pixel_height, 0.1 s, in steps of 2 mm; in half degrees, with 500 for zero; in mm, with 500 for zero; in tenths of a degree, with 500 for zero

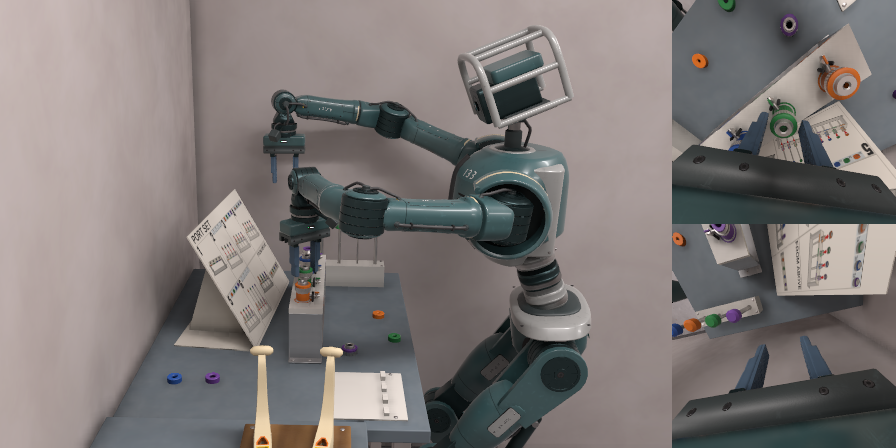R -131 477 1962, 1 100 -1, -100 1 1, 45. L -61 600 1592, 1 100 1, -79 1 -62, 43. Base. Camera 1525, 1 29 96, 100 -2 0

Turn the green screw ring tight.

R284177524500500500500 L304268461500457500500 B500500500
